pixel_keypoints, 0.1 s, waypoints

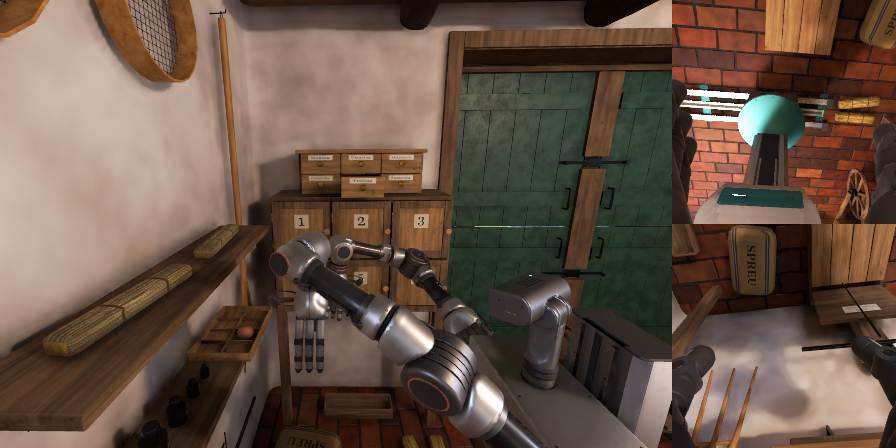R -8 317 1161, -12 97 23, -4 23 -97, 100, tips 0 -61 145, 23 102 129, 0 57 147, -23 102 129. L -56 284 716, 1 97 23, 2 -23 97, 126, tips 0 76 145, 23 -74 147, 0 -74 147, -23 -74 147. Base. Camera 633, -1 -97 -23

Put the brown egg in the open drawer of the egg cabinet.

R486580473480614465477633481t500508500i500499501m500484500r500499501 L474607500478650500473707500 B500500500
